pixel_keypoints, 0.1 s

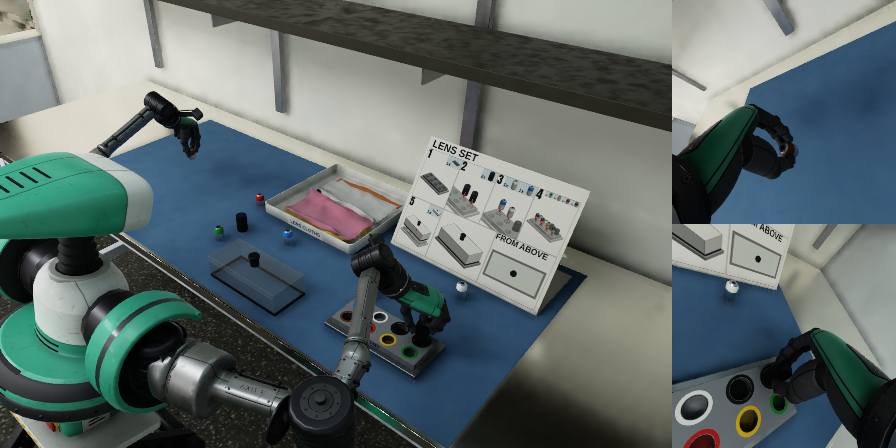R 180 213 1195, 5 82 56, 100 -8 3, 22, tips 15 28 124, 23 65 125, 7 65 126, -10 43 56, -22 42 51. L -440 -225 1760, 1 81 59, -23 58 -78, 17, tips 14 -30 124, 23 -60 125, 7 -63 126, -10 -43 56, -22 -42 51. Base. Camera 906, 0 -83 -55

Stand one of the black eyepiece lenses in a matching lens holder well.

R588589503578656503591654503t501511497i499493498m500495498r500500500l500500500 L349335500354391503357387497t501489497i499507497m500505498r500500500l501501501 B500500500
